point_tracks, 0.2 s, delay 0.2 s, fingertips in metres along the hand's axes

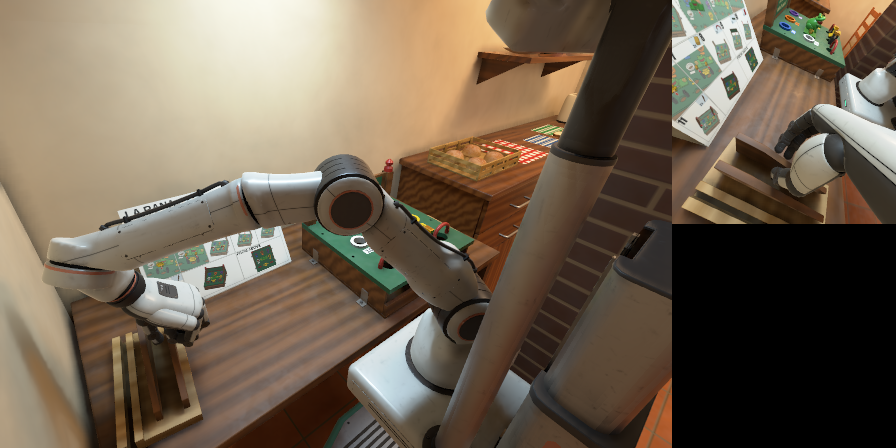R -362 241 731, -31 79 53, 83 -5 55, 25, tips 21 43 177, 34 90 178, 9 90 178, -14 57 94, -30 55 85. Base. Camera 705, 5 -85 -52
0: (172.3, 296.4, 0.667)
1: (158.0, 335.5, 0.719)
2: (180.9, 330.7, 0.744)
3 thumb: (0.021, 0.043, 0.177)
4 index: (0.034, 0.090, 0.178)
5 middle: (0.009, 0.090, 0.178)
6 ring: (-0.014, 0.057, 0.094)
7 little: (-0.030, 0.055, 0.085)
base: (0.000, 0.000, 0.000)

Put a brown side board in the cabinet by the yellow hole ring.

0: (172.3, 296.4, 0.667)
1: (162.0, 334.7, 0.723)
2: (177.1, 331.5, 0.740)
3 thumb: (0.021, 0.053, 0.177)
4 index: (0.034, 0.083, 0.178)
5 middle: (0.009, 0.081, 0.178)
6 ring: (-0.014, 0.058, 0.094)
7 little: (-0.030, 0.056, 0.084)
